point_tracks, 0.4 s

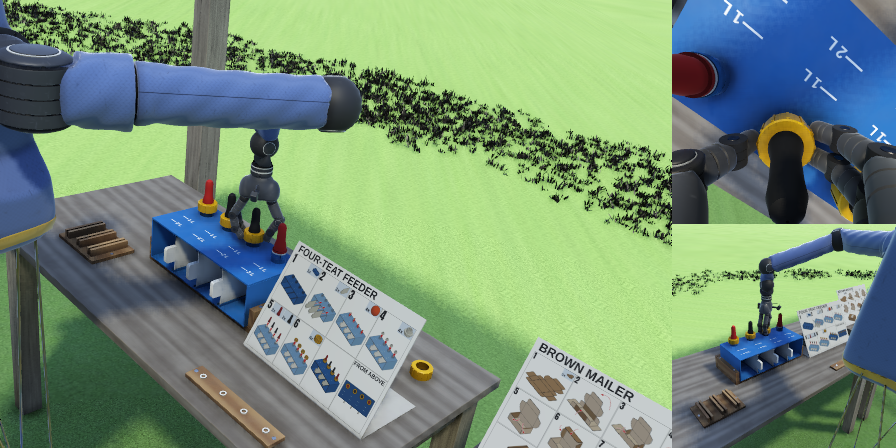R -227 24 2004, -14 89 43, -97 -20 10, 49, tips 0 -36 177, 15 36 178, -15 35 178. Base. Camera 1093, 14 -89 -43
0: (258.2, 192.5, 1.953)
1: (265.9, 234.1, 2.001)
2: (242.1, 229.1, 2.008)
3: (0.000, -0.036, 0.177)
4: (0.015, 0.036, 0.178)
5: (-0.015, 0.035, 0.178)
base: (0.000, 0.000, 0.000)

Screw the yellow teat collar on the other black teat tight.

0: (258.3, 192.6, 1.952)
1: (258.7, 235.9, 1.984)
2: (249.3, 227.5, 2.022)
3: (0.000, -0.023, 0.173)
4: (0.015, 0.025, 0.176)
5: (-0.015, 0.024, 0.176)
